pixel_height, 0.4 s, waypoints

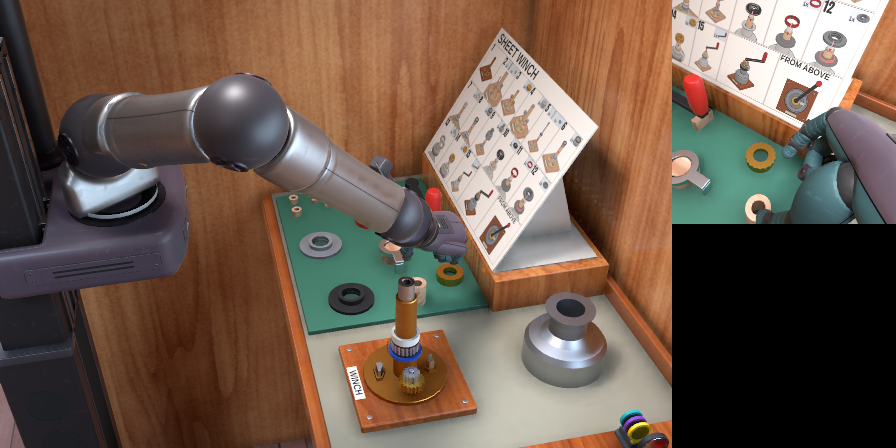R 125 821 1091, -18 88 44, 92 -1 39, 35, tips 15 12 124, 15 81 125, 6 43 74, -10 40 66, -21 39 60. Base. Camera 954, -2 57 82, 100 3 0

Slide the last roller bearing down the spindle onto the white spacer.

R399200124502515501500t500500499i500500500m500500499r500500499l500500500 B500500500
